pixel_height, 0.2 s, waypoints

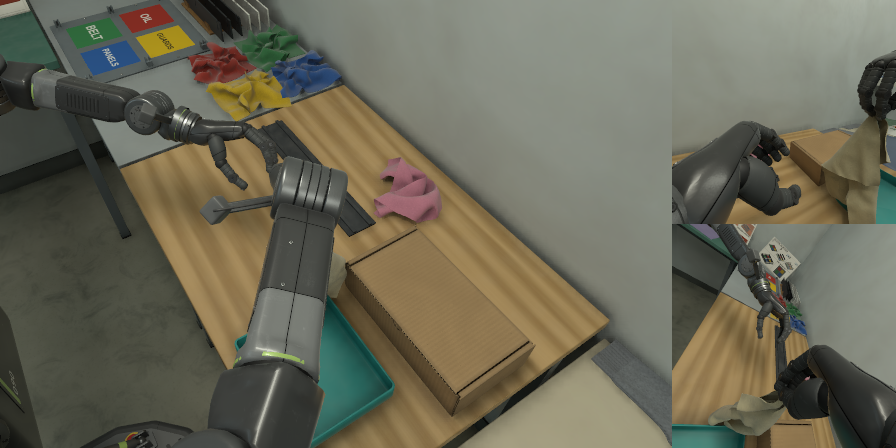R -67 570 504, -1 99 14, -20 -14 97, 0, tips 15 52 120, 21 56 125, 3 57 125, -13 52 122, -28 54 110. L -146 647 678, 52 63 -58, -85 38 -36, 42, tips 15 -18 124, 21 -75 125, 4 -75 125, -13 -75 122, -27 -77 110. Base. Camera 841, 0 76 65, 100 0 0

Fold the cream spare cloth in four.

R296218277503502501500t504517490i499484493m501492496r500500500 L253176195490493502501t500499500i500499500m500499500r500499500l500500500 B500500500
